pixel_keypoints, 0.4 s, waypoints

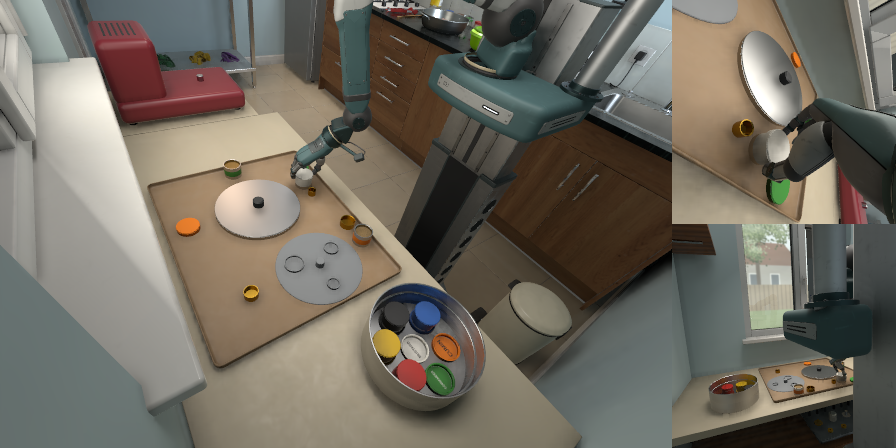R -96 -153 937, -28 41 87, -88 25 -40, 34, tips 15 13 124, 15 80 126, 6 44 74. Base. Camera 626, 14 -69 -71

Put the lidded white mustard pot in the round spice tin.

R481362441476402444465405450t501515498i501485498m500500495 B500500500
